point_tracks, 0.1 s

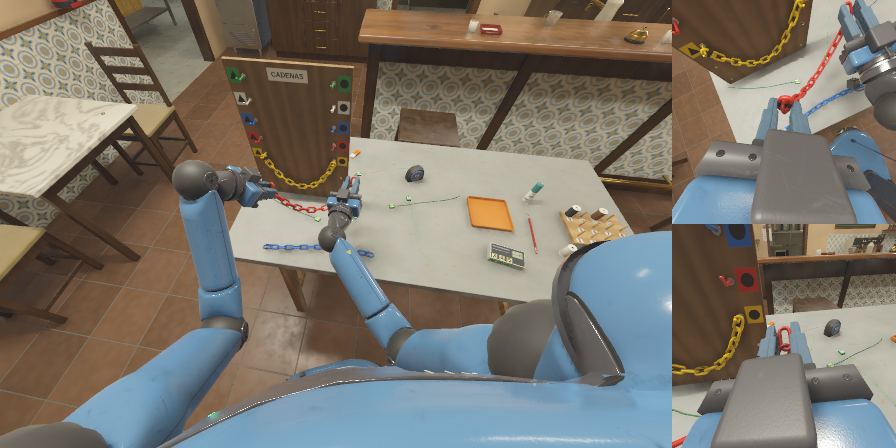R 53 -134 793, 28 -78 56, 95 14 -29, 20. L -183 -91 671, 34 -5 94, 72 66 -22, 20. Base. Camera 782, 0 -58 -82
0: (341.6, 209.1, 0.725)
1: (345.7, 180.4, 0.799)
2: (357.8, 181.6, 0.787)
10: (235.0, 185.1, 0.558)
11: (271.7, 194.0, 0.666)
12: (262.0, 184.7, 0.675)
base: (0.000, 0.000, 0.000)

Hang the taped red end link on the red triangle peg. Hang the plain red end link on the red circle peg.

0: (336.7, 207.5, 0.715)
1: (341.8, 176.5, 0.779)
2: (348.2, 176.9, 0.774)
10: (222.8, 168.5, 0.556)
11: (260.0, 174.9, 0.666)
12: (254.3, 172.1, 0.671)
